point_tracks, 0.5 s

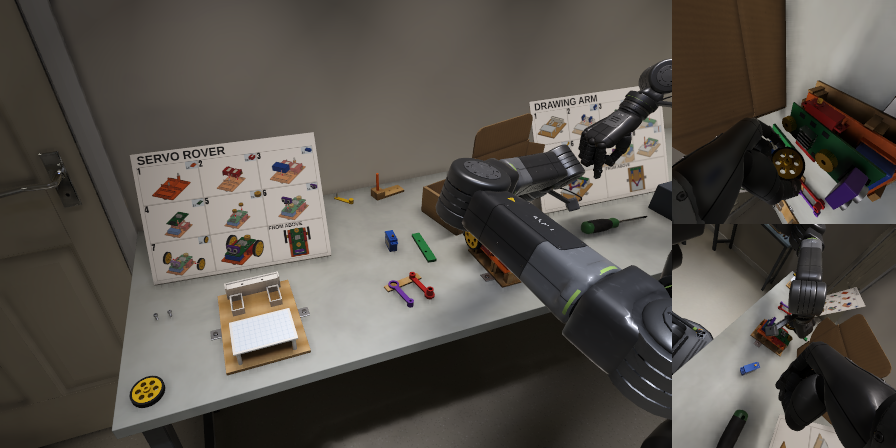R 596 -116 968, 4 82 57, -96 20 -22, 0, tips 21 44 80, 17 49 125, 6 44 75, -10 40 66, -22 38 59. L 320 25 971, -61 80 3, 26 23 -94, 34, tips 16 -14 124, 14 -80 125, 7 -45 62, -10 -43 56, -22 -42 51. Base. Camera 667, -4 -82 -57
0: (614.7, 121.4, 0.899)
1: (600.7, 171.1, 0.970)
2: (593.5, 172.7, 0.966)
3: (0.021, 0.044, 0.080)
4: (0.017, 0.049, 0.125)
5: (0.006, 0.044, 0.075)
6: (-0.010, 0.040, 0.066)
7: (-0.022, 0.038, 0.059)
10: (507.9, 191.8, 0.967)
11: (482.2, 236.8, 0.946)
12: (468.9, 230.9, 0.996)
13: (0.016, -0.014, 0.124)
14: (0.014, -0.080, 0.125)
15: (0.007, -0.045, 0.062)
16: (-0.010, -0.043, 0.056)
17: (-0.022, -0.042, 0.051)
base: (0.000, 0.000, 0.000)

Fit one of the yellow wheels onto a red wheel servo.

0: (614.7, 121.4, 0.899)
1: (600.6, 171.1, 0.970)
2: (593.4, 172.7, 0.965)
4: (0.017, 0.048, 0.125)
5: (0.006, 0.043, 0.075)
10: (510.3, 200.1, 0.971)
11: (479.5, 243.1, 0.967)
12: (472.0, 238.3, 1.004)
13: (0.016, -0.041, 0.118)
14: (0.017, -0.053, 0.120)
16: (-0.011, -0.043, 0.056)
